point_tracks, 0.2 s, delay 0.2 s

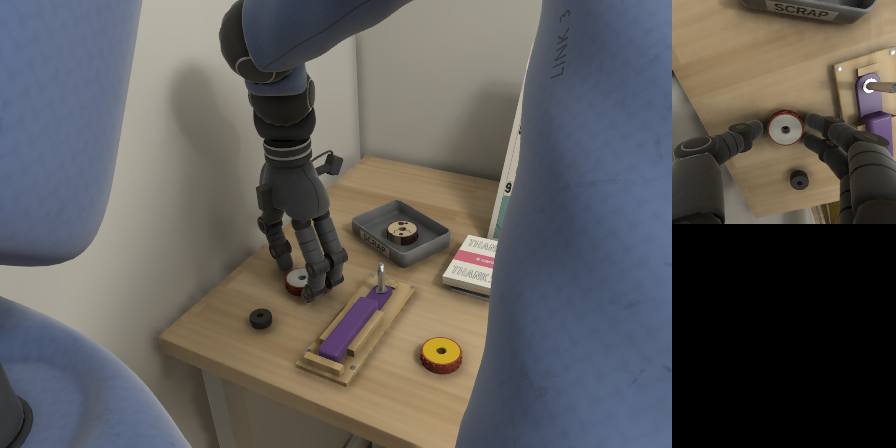R -50 67 890, 6 85 53, 63 38 -67, 54, tips 0 -39 176, 15 38 178, -15 38 178. Camera 553, -6 -84 -53
0: (292.0, 196.8, 0.826)
1: (284.5, 259.5, 0.915)
2: (315.9, 282.4, 0.865)
3: (0.000, -0.039, 0.176)
4: (0.015, 0.038, 0.178)
5: (-0.015, 0.038, 0.178)

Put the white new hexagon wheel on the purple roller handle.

0: (292.1, 197.9, 0.827)
1: (286.9, 262.0, 0.912)
2: (313.3, 281.5, 0.870)
3: (0.000, -0.036, 0.176)
4: (0.015, 0.034, 0.178)
5: (-0.015, 0.034, 0.178)
